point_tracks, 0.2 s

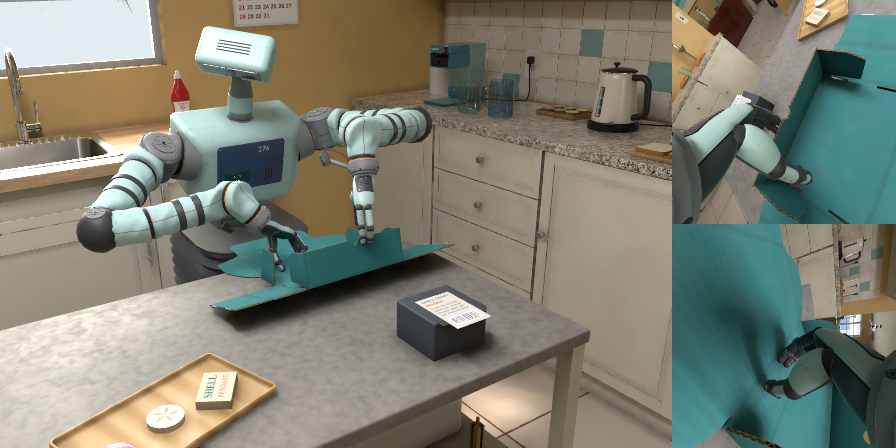R -104 94 1465, 29 95 -7, 80 -21 56, 30, tips 13 18 105, 17 59 105, 3 61 105. L 53 12 1335, 0 87 49, -14 -48 87, 70, tips 13 0 105, 17 -85 105, 3 -80 105. Base. Camera 605, -3 -94 -34
0: (274.7, 214.1, 1.473)
1: (280.5, 266.3, 1.451)
2: (298.7, 261.0, 1.479)
3: (0.013, 0.018, 0.105)
4: (0.017, 0.059, 0.105)
5: (0.003, 0.061, 0.105)
10: (361.0, 176.8, 1.277)
11: (356.5, 218.5, 1.374)
12: (364.0, 239.5, 1.296)
13: (0.013, 0.000, 0.105)
14: (0.017, -0.085, 0.105)
15: (0.003, -0.080, 0.105)
base: (0.000, 0.000, 0.000)

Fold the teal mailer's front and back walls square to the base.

0: (275.4, 217.6, 1.476)
1: (279.6, 270.1, 1.452)
2: (299.1, 264.7, 1.483)
4: (0.021, 0.067, 0.108)
10: (354.3, 166.1, 1.283)
11: (350.9, 209.0, 1.376)
12: (356.2, 226.1, 1.314)
13: (0.013, -0.010, 0.106)
14: (0.017, -0.073, 0.106)
15: (0.003, -0.077, 0.105)
